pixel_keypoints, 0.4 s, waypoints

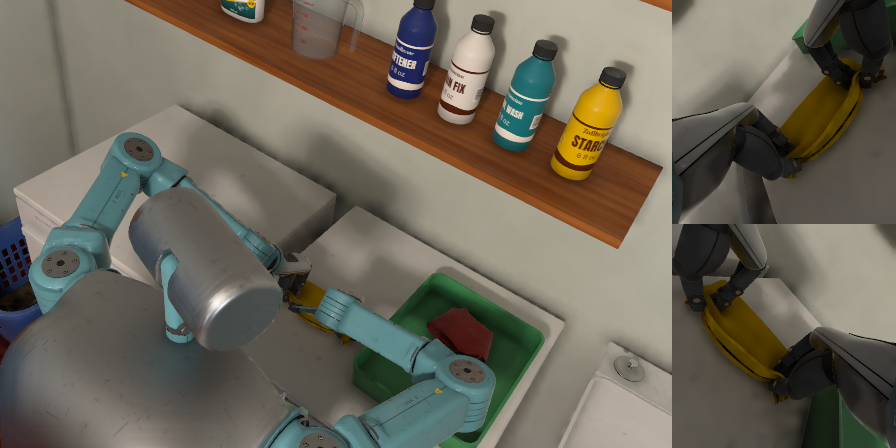R 16 223 1423, -11 69 71, 46 -60 65, 4, tips 16 33 125, 22 52 125, 4 53 125. L -96 152 1476, -9 70 71, -73 43 -53, 9, tips 16 -27 125, 21 -50 125, 4 -51 126. Base. Camera 1982, 14 -73 -67

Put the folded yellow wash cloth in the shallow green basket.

R518586493509643494513634492t504539481i497477488m501488494 L463532493456589495463582492t504458482i497526487m501512492 B499501500
